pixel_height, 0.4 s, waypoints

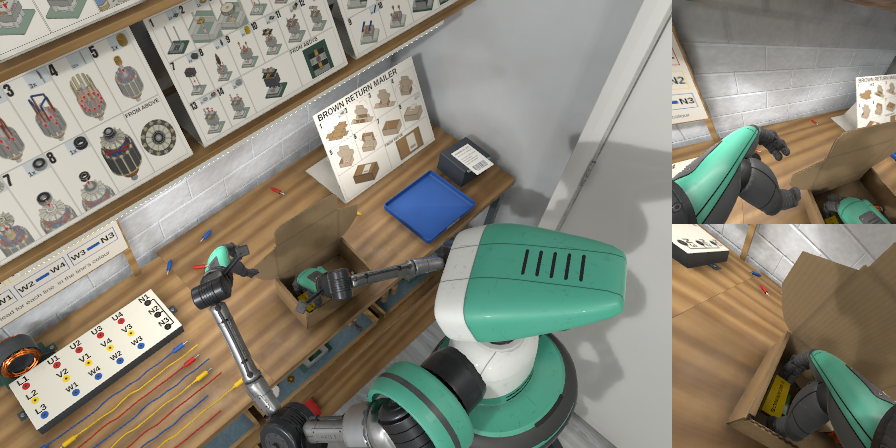R -54 1373 808, -2 100 0, -62 -2 78, 52, tips 14 10 125, 23 77 125, 6 77 126, -10 43 56, -22 42 51. L -198 1174 790, 50 76 40, 62 0 -78, 46, tips 15 -16 124, 24 -77 126, 7 -77 125, -10 -40 67, -21 -40 59. Base. Camera 1410, 1 79 61, 100 -1 0

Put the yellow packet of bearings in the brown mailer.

R307298037500501501499t500499500i500501500m500501500r501500500l500500500 L246262236500500500501t500501500i500500500m501500500r500500500l500500500 B500500500
